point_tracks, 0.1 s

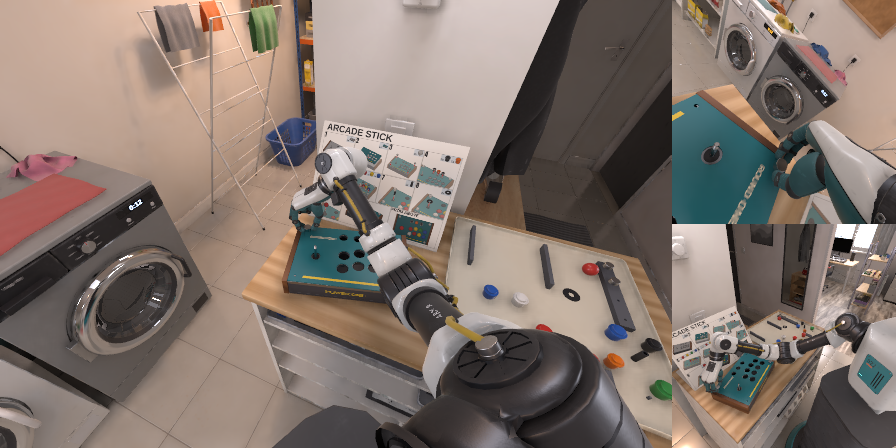R -79 7 769, -2 73 68, -100 -5 3, 16, tips 15 32 124, 24 62 125, 6 63 126, -10 40 66, -21 39 60. Base. Head -38 42. Camera 610, 2 -73 -69
0: (304.3, 190.6, 0.687)
1: (313.2, 225.7, 0.769)
2: (300.5, 225.1, 0.770)
3: (0.015, 0.032, 0.124)
4: (0.024, 0.062, 0.125)
5: (0.006, 0.063, 0.126)
6: (-0.010, 0.040, 0.066)
7: (-0.021, 0.039, 0.060)
base: (0.000, 0.000, 0.000)
head: (-0.662, 0.733)

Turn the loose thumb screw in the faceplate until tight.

0: (304.2, 190.8, 0.687)
1: (309.6, 226.9, 0.765)
2: (303.7, 224.3, 0.772)
3: (0.017, 0.046, 0.119)
4: (0.023, 0.056, 0.122)
5: (0.005, 0.055, 0.122)
6: (-0.010, 0.040, 0.063)
7: (-0.021, 0.039, 0.057)
